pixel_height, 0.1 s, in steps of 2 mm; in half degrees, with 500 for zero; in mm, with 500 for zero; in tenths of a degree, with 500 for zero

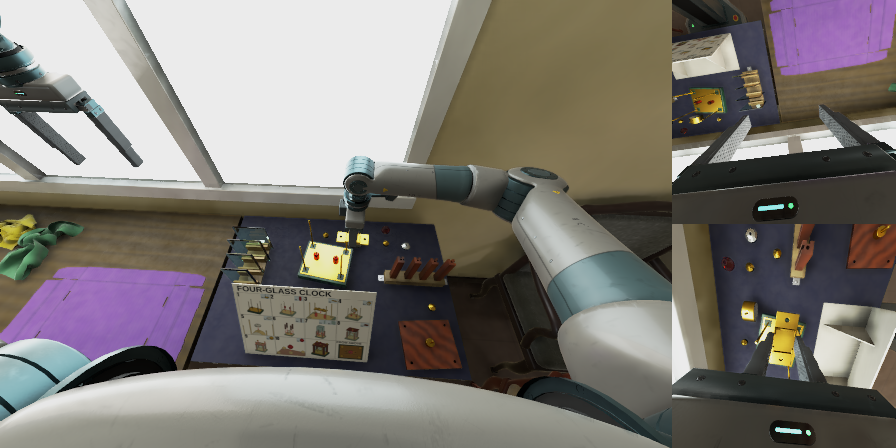R 55 611 388, 0 100 0, -13 0 -99, 38. L -520 329 416, 0 100 0, -100 0 7, 128. Base. Camera 1636, 0 81 58, 100 0 0

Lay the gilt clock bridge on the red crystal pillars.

R335233511500506501490 L105158653500500500500 B500500500
